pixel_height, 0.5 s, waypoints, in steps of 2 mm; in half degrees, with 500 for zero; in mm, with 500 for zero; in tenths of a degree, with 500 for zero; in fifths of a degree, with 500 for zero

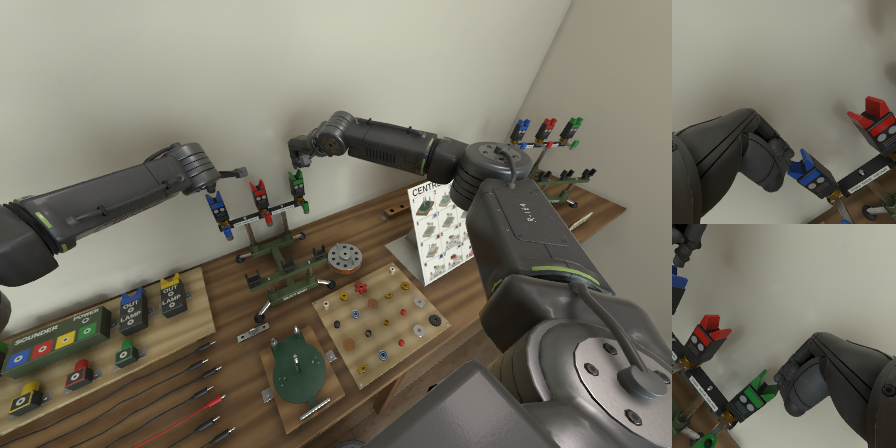R -109 357 611, -24 94 23, -66 -33 67, 0, tips 18 37 68, 14 40 105, 5 37 63, -8 34 56, -19 32 50. L -303 355 501, -16 95 28, 47 32 -82, 0, tips 18 -37 68, 15 -41 105, 5 -37 62, -9 -33 55, -19 -33 50. Base. Head -30 43. Camera 1476, 0 69 73, 100 0 0

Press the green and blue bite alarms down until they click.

R295165560500500500500t500500500i499501500m500500500r500500500l500500500 L209188561501500500500t500501500i500500500m500500500r500500500l500500500 B500500500 E500500
